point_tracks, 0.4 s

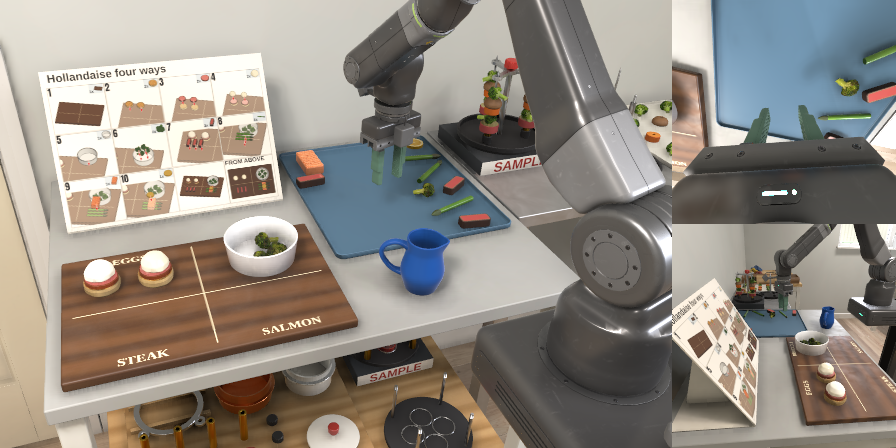R 99 -97 1235, -3 84 55, 78 -32 54, 41. Base. Camera 696, 3 -83 -55
0: (391.2, 115.2, 1.170)
1: (374.4, 177.3, 1.219)
2: (397.7, 168.6, 1.252)
base: (0.000, 0.000, 0.000)

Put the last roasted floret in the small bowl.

0: (415.8, 108.4, 1.210)
1: (403.9, 171.3, 1.252)
2: (416.3, 158.1, 1.300)
